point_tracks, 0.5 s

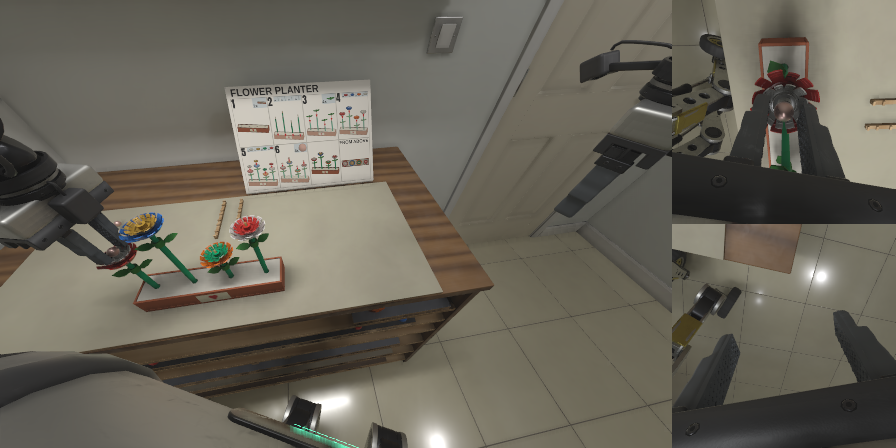R 345 -42 313, 0 67 74, 82 -42 38, 78. L -362 39 357, 0 67 74, 9 -73 67, 25. Base. Camera 468, 0 -68 -74
0: (679.0, 100.5, 0.224)
1: (566.8, 207.0, 0.294)
2: (595.1, 180.7, 0.332)
10: (32.8, 188.0, 0.268)
11: (118.0, 236.7, 0.372)
12: (96.3, 259.4, 0.342)
base: (0.000, 0.000, 0.000)

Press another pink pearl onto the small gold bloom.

0: (678.9, 100.7, 0.224)
1: (566.8, 207.1, 0.294)
2: (595.1, 180.8, 0.332)
10: (18.3, 176.1, 0.256)
11: (109.7, 230.8, 0.358)
12: (88.1, 252.1, 0.330)
